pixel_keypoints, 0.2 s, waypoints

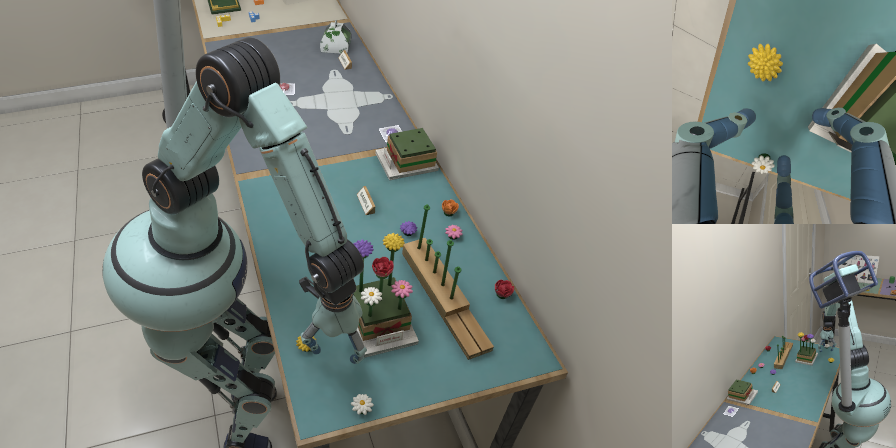R 5 242 1183, 2 69 73, 97 -19 16, 73, tips 0 -44 146, 38 22 147, -39 22 147. Base. Camera 1944, -1 -69 -72

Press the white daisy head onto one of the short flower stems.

R512660473488719474536701475t500500500i500500499m500500499 B500500500
